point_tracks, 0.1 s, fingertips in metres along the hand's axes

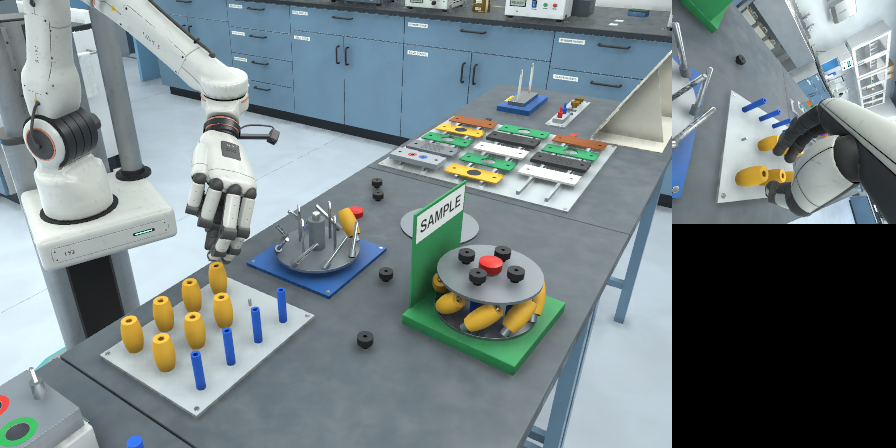R -208 38 1014, -30 94 16, 44 28 -85, 40, tips 21 36 177, 34 97 178, 9 97 178, -14 57 93, -30 56 84. Camera 616, -2 -87 -48
0: (234.8, 179.0, 0.995)
1: (211.4, 239.3, 1.040)
2: (220.4, 250.1, 0.989)
3 thumb: (0.021, 0.036, 0.177)
4 index: (0.034, 0.097, 0.178)
5 middle: (0.009, 0.097, 0.178)
6 ring: (-0.014, 0.057, 0.093)
7 little: (-0.030, 0.056, 0.084)

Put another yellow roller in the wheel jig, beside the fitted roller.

0: (235.0, 184.8, 1.001)
1: (211.7, 244.4, 1.046)
2: (220.6, 255.4, 0.995)
4 index: (0.034, 0.096, 0.178)
5 middle: (0.009, 0.096, 0.178)
